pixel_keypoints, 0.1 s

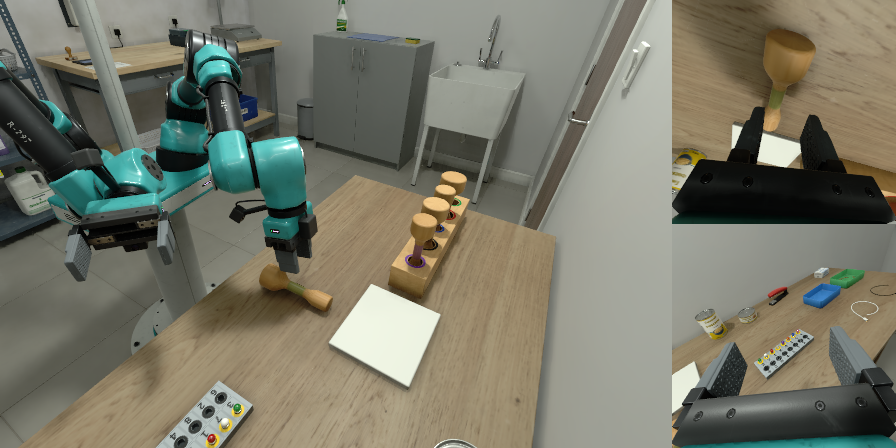R -285 45 452, 33 66 -68, -94 17 -29, 94. L -77 66 652, 9 88 47, 39 -46 80, 42. Camera 524, 4 -81 -59

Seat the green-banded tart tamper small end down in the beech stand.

R278469467310545455210568461 L442473480464542486446571491
